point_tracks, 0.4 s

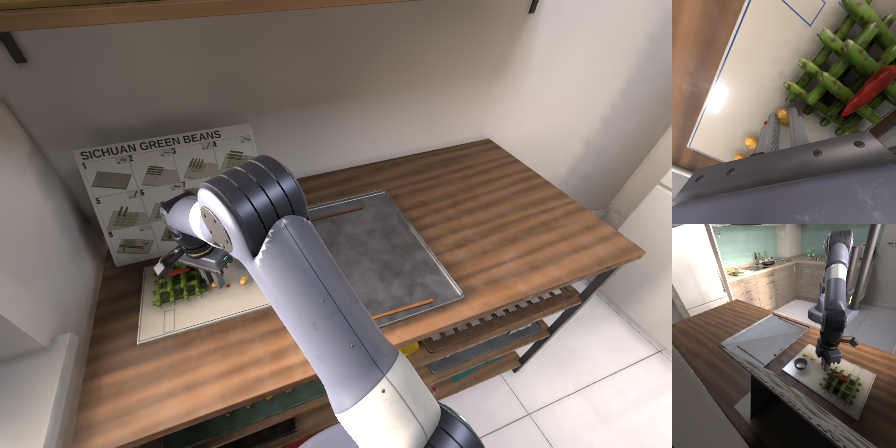R -293 139 785, 1 72 69, -95 -22 24, 16. Base. Camera 674, 0 -72 -70
0: (199.6, 247.3, 0.702)
1: (220.9, 282.2, 0.780)
2: (208.2, 278.3, 0.789)
base: (0.000, 0.000, 0.000)

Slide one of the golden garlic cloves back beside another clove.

0: (201.4, 244.7, 0.694)
1: (221.5, 279.8, 0.774)
2: (210.3, 276.8, 0.780)
